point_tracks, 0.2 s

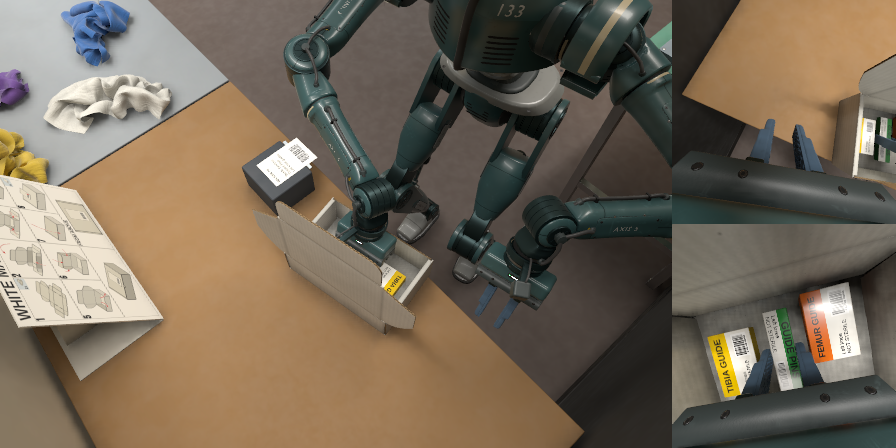R 48 89 1065, -9 65 76, -79 -51 34, 33. L 266 155 883, -23 76 60, -79 -51 35, 26. Base. Camera 1001, -7 -48 -88
0: (366.4, 229.0, 0.974)
1: (368.6, 272.9, 1.056)
2: (348.1, 259.2, 1.074)
10: (521.1, 263.2, 0.811)
11: (477.9, 305.7, 0.891)
12: (501.7, 320.9, 0.875)
base: (0.000, 0.000, 0.000)

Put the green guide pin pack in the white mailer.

0: (366.0, 229.8, 0.976)
1: (369.9, 274.5, 1.057)
2: (346.2, 258.7, 1.077)
10: (521.1, 263.3, 0.811)
11: (478.0, 305.7, 0.892)
12: (501.7, 321.0, 0.876)
